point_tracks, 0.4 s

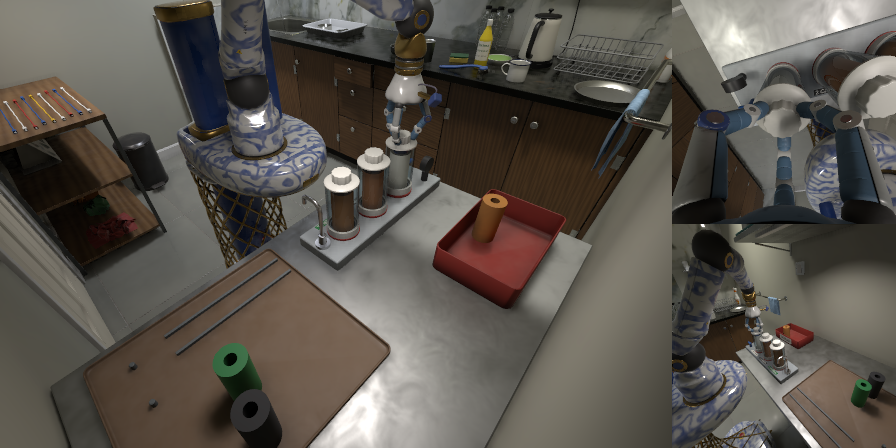R 162 -220 806, 4 74 67, -100 5 0, 37, tips 0 -28 146, 22 12 146, -23 13 146. Base. Camera 582, -4 -74 -67
0: (405.8, 84.4, 0.726)
1: (412.1, 133.7, 0.806)
2: (389.0, 134.8, 0.806)
3: (0.000, -0.028, 0.146)
4: (0.022, 0.012, 0.146)
5: (-0.023, 0.013, 0.146)
base: (0.000, 0.000, 0.000)

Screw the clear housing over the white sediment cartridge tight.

0: (405.6, 85.2, 0.727)
1: (407.7, 136.8, 0.798)
2: (393.5, 132.8, 0.816)
3: (0.000, 0.001, 0.130)
4: (-0.012, -0.006, 0.122)
5: (0.011, -0.007, 0.122)
